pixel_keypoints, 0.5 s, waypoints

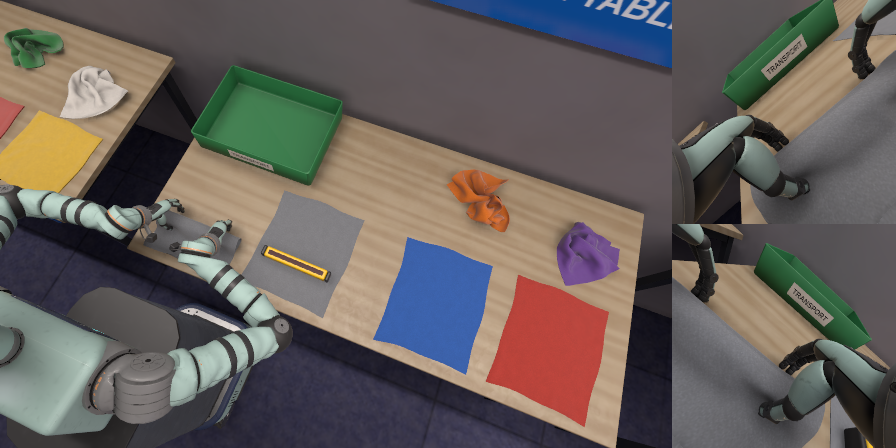R -358 40 1154, -13 29 95, 38 -87 32, 50, tips 12 8 104, 18 70 105, 3 71 105. L -507 -17 1175, 13 39 91, -38 87 -31, 50, tips 12 -8 105, 18 -71 105, 3 -71 105. Base. Camera 1122, 0 -34 -94

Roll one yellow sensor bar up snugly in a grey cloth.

R378501500380529501389506498t500507500i500493500m500493500 L318466500335503502345478499t500493500i500507500m500507500
